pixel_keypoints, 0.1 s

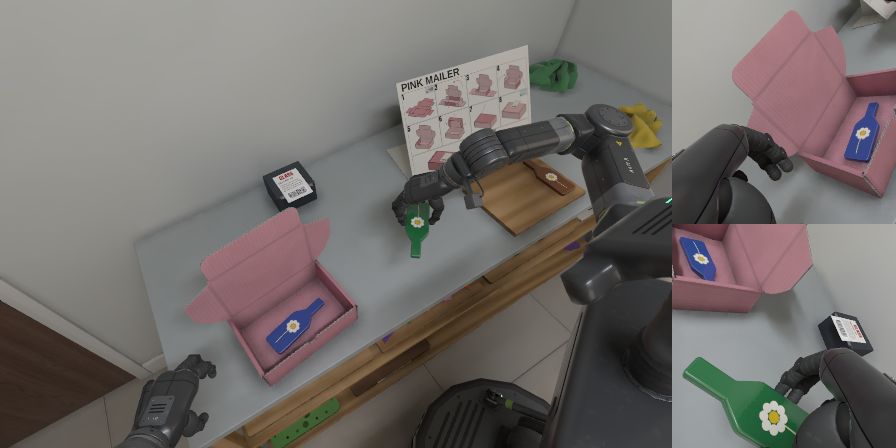R 191 -11 850, 8 61 79, -98 -7 16, 48, tips 15 15 124, 24 78 125, 6 78 125, -10 42 56, -22 41 51. L -215 279 593, 6 39 92, 6 92 -40, 50, tips 15 -15 124, 23 -79 125, 7 -79 125, -10 -40 66, -21 -39 59. Base. Camera 1561, -8 -62 -78

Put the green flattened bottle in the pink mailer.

R563457476572512478549507479t502529493i499485498m500486497r500500500l501499500 L333759500366788502370721499t500500500i500501500m500500500r500500500l501500500 B500500500
